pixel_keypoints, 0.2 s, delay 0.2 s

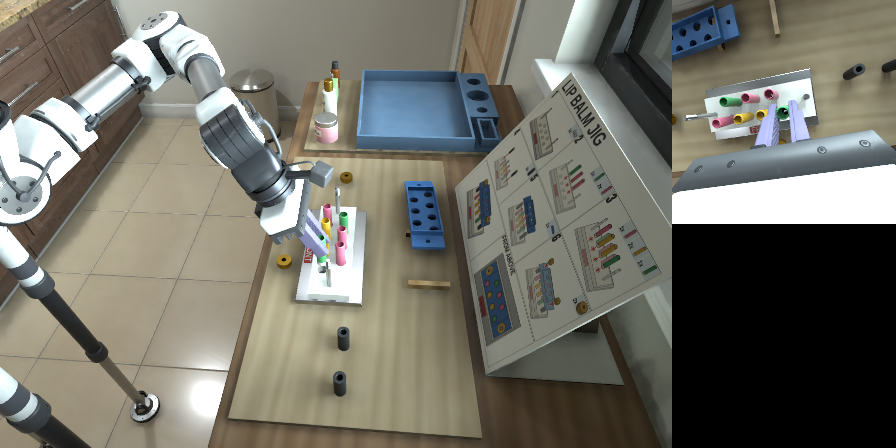R -25 31 695, 48 64 60, -5 70 -71, 15. Camera 612, -3 -71 -70

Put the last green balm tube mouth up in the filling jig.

R441460512484525508482545514
